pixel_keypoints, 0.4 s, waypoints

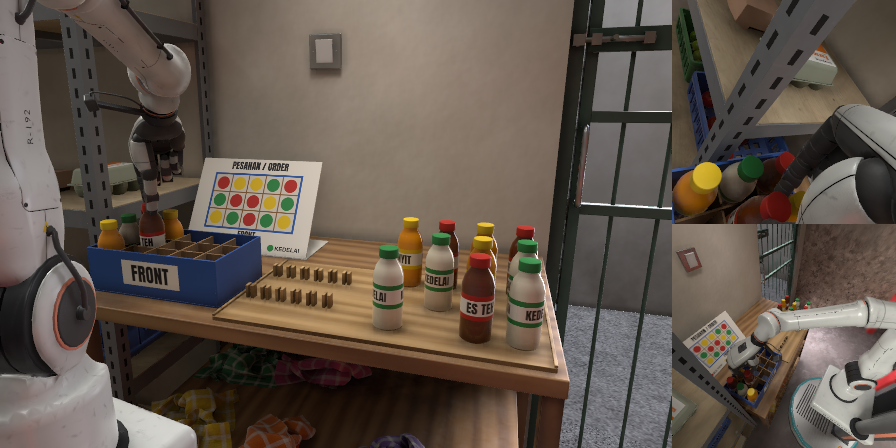R -385 -43 1020, 0 97 24, -45 -22 87, 13, tips 22 41 176, 22 87 178, 9 63 89, -14 61 79, -31 59 72. Camera 379, 0 -97 -25

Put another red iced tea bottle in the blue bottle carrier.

R311401506317489512316486501t502522493i503479493m500499501r500500500l501500500
